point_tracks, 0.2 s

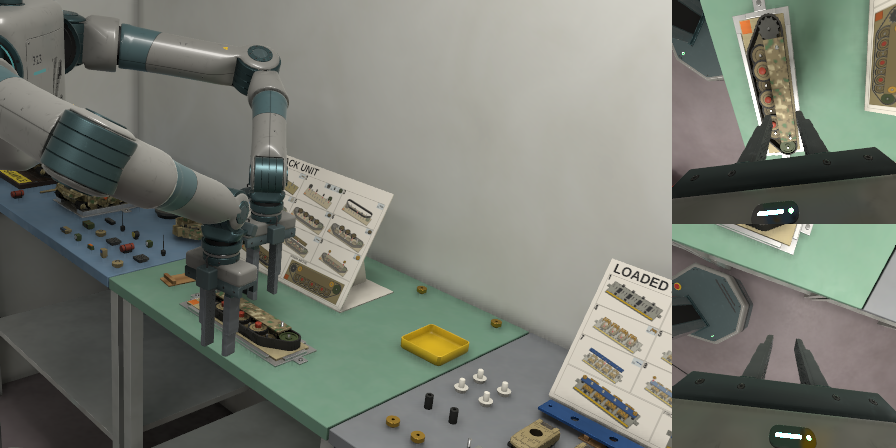R -212 213 1487, -9 93 35, 80 27 -53, 40. L -158 142 1780, -8 94 34, 72 -18 67, 44. Base. Camera 1658, 8 -93 -35
0: (219.3, 281.3, 1.445)
1: (204.7, 336.2, 1.503)
2: (229.1, 348.0, 1.471)
10: (264.0, 237.3, 1.739)
11: (272.8, 285.9, 1.801)
12: (249.4, 292.9, 1.759)
base: (0.000, 0.000, 0.000)

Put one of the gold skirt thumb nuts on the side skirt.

0: (219.3, 281.4, 1.445)
1: (204.8, 336.4, 1.503)
2: (229.2, 348.1, 1.471)
10: (265.0, 224.0, 1.729)
11: (273.6, 273.4, 1.791)
12: (250.2, 280.1, 1.748)
